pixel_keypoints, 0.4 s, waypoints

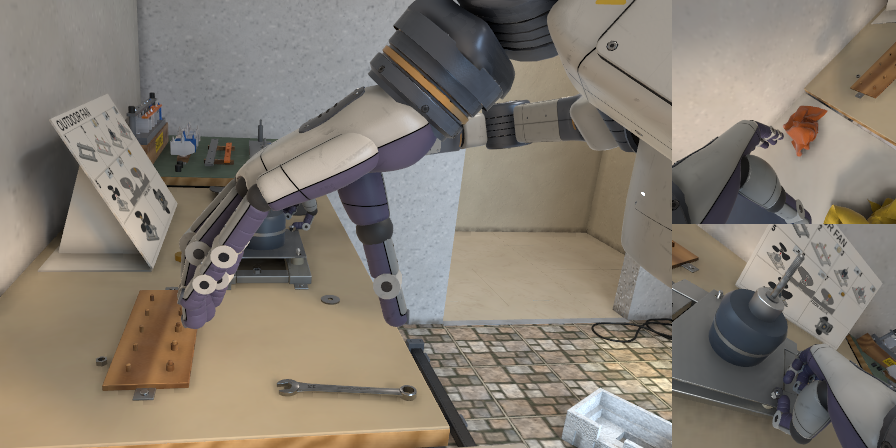R -103 13 1196, -20 93 31, -98 -21 1, 7, tips 15 31 106, 18 63 108, 6 43 74, -10 40 66, -22 39 59. L -21 48 358, -6 95 30, 100 7 -2, 96, tips 15 12 123, 21 -106 124, 4 -106 125, -13 -107 122, -28 -104 102. Base. Camera 414, 6 -95 -31

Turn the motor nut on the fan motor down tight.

R458428486454512486443509486t504500501i500500500m500500500r500500500l500500499 L477325495559625496375603496 B500500500
